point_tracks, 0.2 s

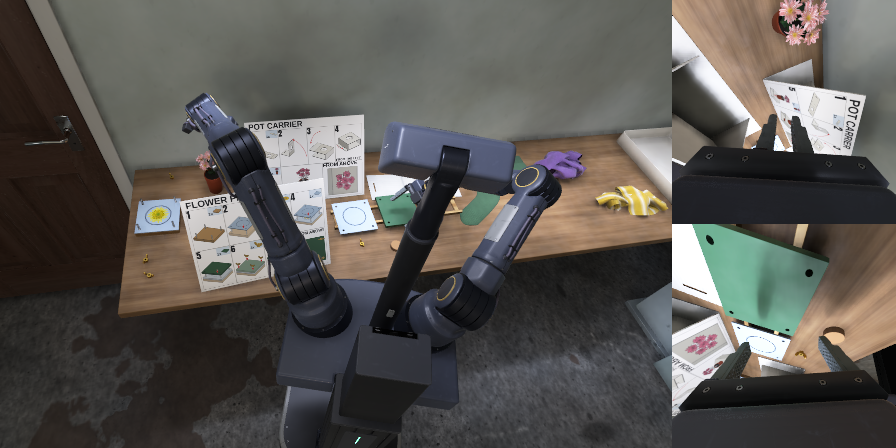R 230 -45 1431, -64 49 59, 43 87 -26, 98. L -307 -219 1256, 15 33 93, 17 -94 30, 20. Base. Camera 1172, 9 -60 -79
0: (426.8, 192.0, 1.361)
1: (392.6, 196.1, 1.447)
2: (408.4, 224.9, 1.416)
10: (219.0, 130.9, 1.144)
11: (236.8, 146.1, 1.262)
12: (233.6, 157.7, 1.250)
base: (0.000, 0.000, 0.000)

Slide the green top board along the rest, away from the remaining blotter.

0: (421.5, 189.8, 1.370)
1: (388.2, 194.5, 1.458)
2: (402.5, 223.0, 1.418)
10: (235.3, 125.5, 1.133)
11: (255.1, 143.4, 1.247)
12: (248.8, 154.3, 1.236)
